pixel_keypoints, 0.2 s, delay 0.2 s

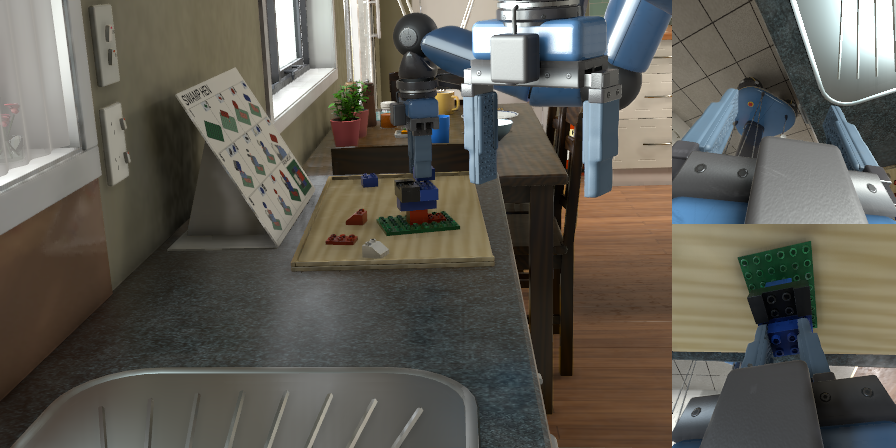R 145 -96 1614, 6 96 26, -13 -25 96, 30. L 164 -41 766, 6 96 26, -75 -13 65, 94. Base. Camera 1342, -6 -96 -26

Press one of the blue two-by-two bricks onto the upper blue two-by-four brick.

R581314501585420510583416492 L700199500 B500500500
